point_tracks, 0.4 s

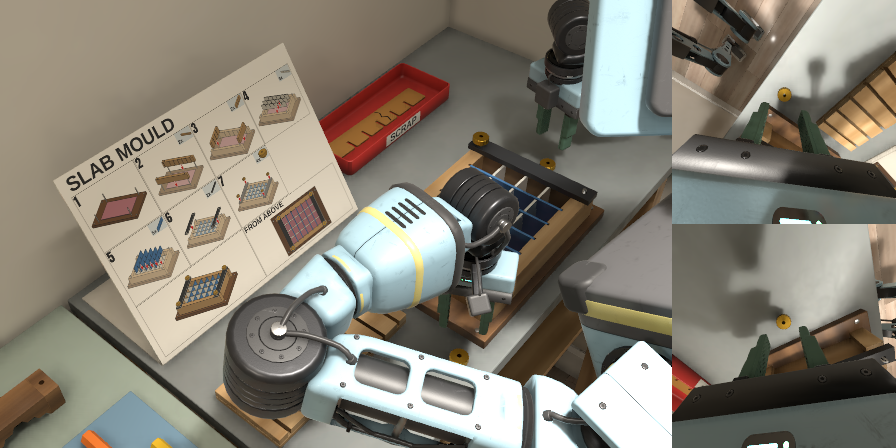R 366 -151 1416, 3 72 70, 56 57 -61, 42. L 170 127 1116, 3 71 70, -97 -16 20, 42. Base. Camera 971, -2 -71 -70
0: (564.1, 73.1, 1.332)
1: (539.9, 123.9, 1.435)
2: (566.2, 142.4, 1.397)
10: (470.6, 257.5, 1.032)
11: (440.2, 314.8, 1.123)
12: (486.6, 323.4, 1.110)
base: (0.000, 0.000, 0.000)

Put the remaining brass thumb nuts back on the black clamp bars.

0: (561.5, 86.1, 1.349)
1: (533.4, 138.6, 1.445)
2: (567.9, 150.2, 1.421)
10: (468.0, 276.9, 1.058)
11: (438.4, 337.9, 1.141)
12: (483.5, 333.8, 1.143)
